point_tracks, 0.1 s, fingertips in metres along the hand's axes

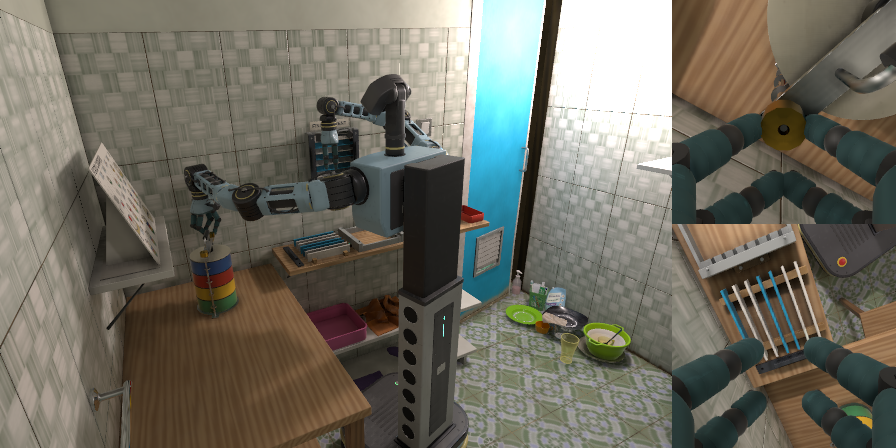R -21 -235 1599, 5 93 36, 8 36 -93, 22, tips 19 -19 131, 19 19 131, -19 19 131, -19 -19 131. L -481 30 1516, 5 93 36, -56 33 -76, 19, tips 19 17 130, 19 -18 131, -19 -5 126, -19 5 126. Base. Camera 817, -5 -93 -37
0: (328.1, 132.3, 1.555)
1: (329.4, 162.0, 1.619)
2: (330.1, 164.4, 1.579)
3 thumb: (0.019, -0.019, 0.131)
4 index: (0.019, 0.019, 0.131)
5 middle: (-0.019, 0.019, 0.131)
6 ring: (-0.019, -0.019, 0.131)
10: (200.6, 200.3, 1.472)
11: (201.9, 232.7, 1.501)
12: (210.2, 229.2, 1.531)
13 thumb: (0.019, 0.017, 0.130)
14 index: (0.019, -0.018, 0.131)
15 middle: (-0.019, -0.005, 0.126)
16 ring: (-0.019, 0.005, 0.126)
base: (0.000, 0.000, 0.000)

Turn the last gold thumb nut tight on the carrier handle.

0: (328.3, 132.3, 1.556)
1: (329.5, 162.0, 1.619)
2: (330.3, 164.3, 1.579)
3 thumb: (0.019, -0.020, 0.131)
6 ring: (-0.019, -0.020, 0.131)
10: (201.6, 199.7, 1.475)
11: (203.9, 231.3, 1.510)
12: (209.7, 229.4, 1.526)
13 thumb: (0.019, -0.012, 0.113)
14 index: (0.019, 0.023, 0.102)
15 middle: (-0.019, 0.022, 0.106)
16 ring: (-0.019, -0.022, 0.105)
